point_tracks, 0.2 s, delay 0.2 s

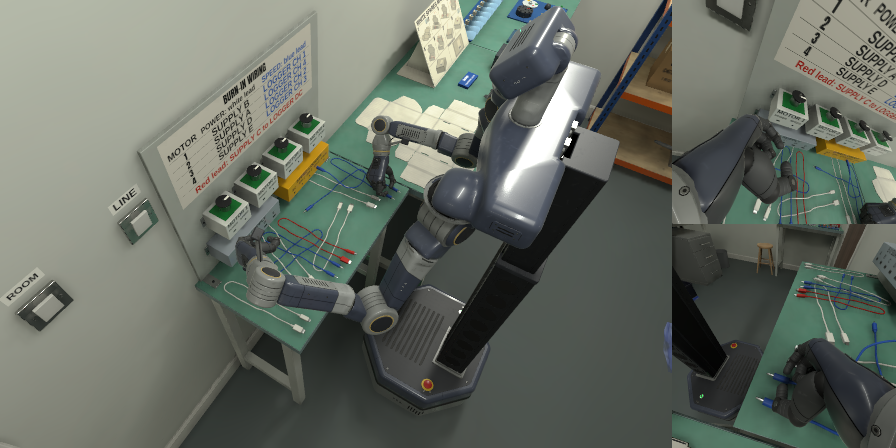R 191 -116 1569, 42 68 60, -58 71 -40, 6, tips 17 31 107, 18 62 108, 7 43 74, -10 40 66, -21 39 60. L -179 34 1112, 35 -35 87, 93 7 -35, 10, tips 17 -29 106, 18 -65 108, 6 -43 75, -10 -40 66, -21 -39 60. Base. Camera 1216, 2 -59 -81
0: (376.1, 165.4, 1.497)
1: (390.0, 188.3, 1.575)
2: (386.1, 193.3, 1.564)
3: (0.017, 0.031, 0.107)
4: (0.018, 0.062, 0.108)
5: (0.007, 0.043, 0.074)
6: (-0.010, 0.040, 0.066)
7: (-0.021, 0.039, 0.060)
10: (239.5, 256.0, 1.008)
11: (270.3, 236.8, 1.107)
12: (259.8, 235.8, 1.117)
13: (0.017, -0.029, 0.106)
14: (0.018, -0.065, 0.108)
15: (0.006, -0.043, 0.075)
16: (-0.010, -0.040, 0.066)
17: (-0.021, -0.039, 0.060)
base: (0.000, 0.000, 0.000)

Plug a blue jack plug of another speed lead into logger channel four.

0: (375.5, 166.3, 1.498)
1: (389.5, 189.2, 1.575)
2: (385.6, 194.2, 1.564)
3: (0.017, 0.032, 0.106)
4: (0.017, 0.062, 0.108)
5: (0.007, 0.044, 0.074)
10: (239.4, 255.9, 1.008)
11: (270.2, 236.8, 1.107)
12: (259.8, 235.8, 1.118)
13: (0.017, -0.029, 0.105)
14: (0.017, -0.065, 0.108)
15: (0.006, -0.043, 0.074)
16: (-0.010, -0.041, 0.066)
